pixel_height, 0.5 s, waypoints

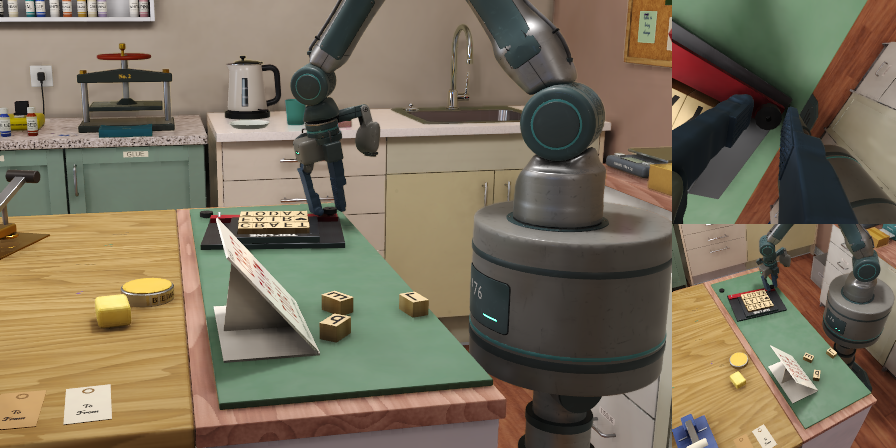R 3 379 1659, 18 98 7, 91 -20 37, 34. Base. Camera 429, 0 24 97, 100 0 0

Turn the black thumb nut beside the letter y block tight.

R331204049501402500488 B500500500
